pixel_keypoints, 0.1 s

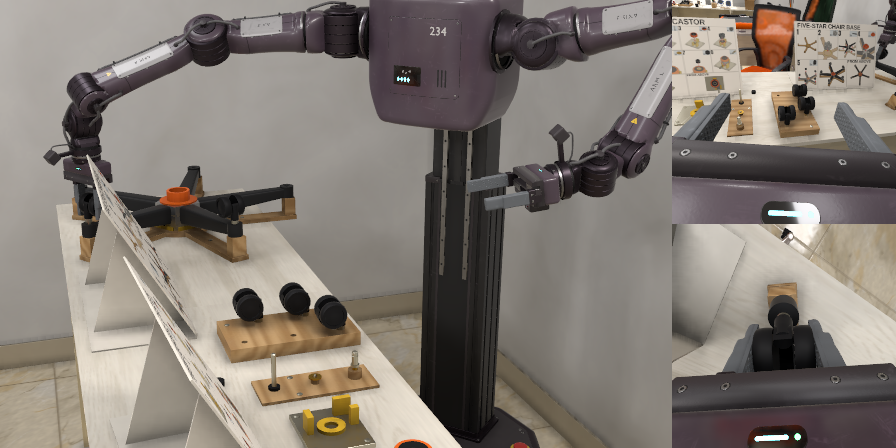R -554 -27 2098, 0 95 32, -81 -18 55, 50. L 257 -52 1625, -98 18 -7, -12 -29 95, 110. Base. Camera 735, 0 -95 -31

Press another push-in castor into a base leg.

R252407500264487502248480499 L710437500 B500500500
